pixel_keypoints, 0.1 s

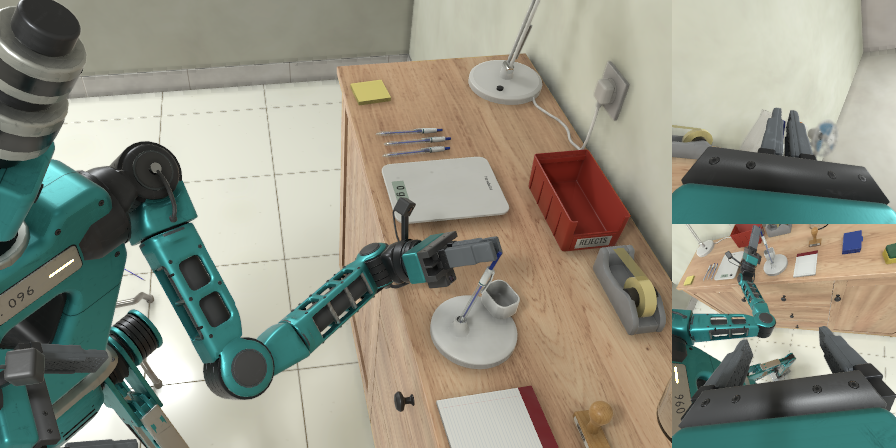R -232 181 696, 61 17 77, 45 73 -51, 94. L 226 37 1020, 75 -15 -64, -58 32 -75, 10. Camera 910, 1 -71 -70

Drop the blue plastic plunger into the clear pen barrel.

L584551500646544496657529503
